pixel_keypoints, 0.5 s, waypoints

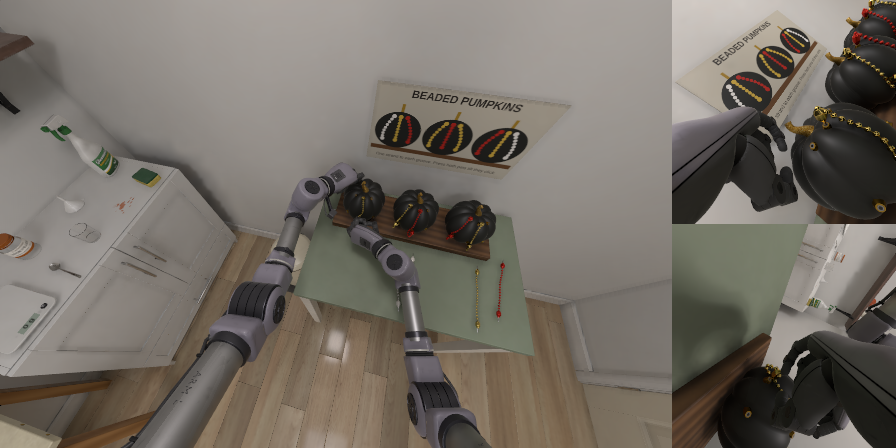R 95 -8 782, 13 -67 73, -99 -2 16, 11, tips 16 28 109, 23 65 110, 5 43 74, -11 40 66, -27 38 59. L 51 -143 793, 21 -3 98, -76 63 19, 10, tips 16 -28 109, 23 -65 109, 5 -43 74, -11 -40 66, -27 -37 60. Base. Head 0 60. Camera 1592, 0 -50 -87

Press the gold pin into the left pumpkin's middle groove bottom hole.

R521526495532496504521493507t500500500i500500500m500499500r500500500l500500500 L507435516509449515518437513t500500500i500500500m500500500r500500499l499500500 B500500500
